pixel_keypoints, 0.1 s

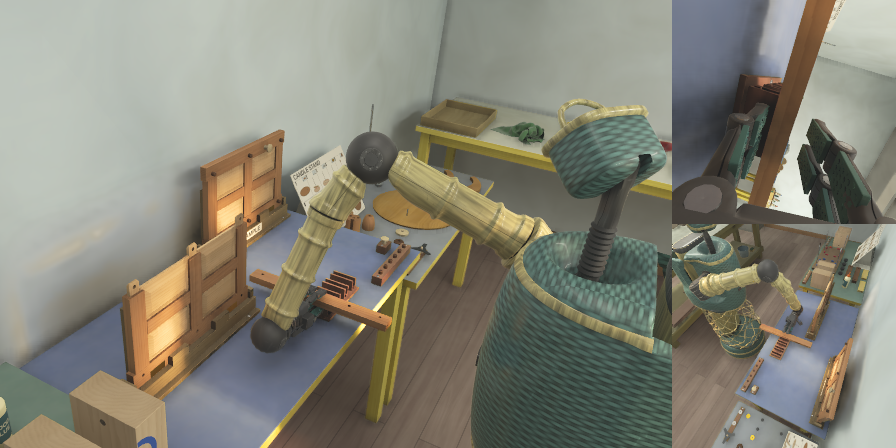R -59 207 1621, 43 -24 87, 16 -93 -33, 44. Base. Camera 995, 8 -88 -46

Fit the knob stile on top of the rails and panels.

R455637500475628500479597500
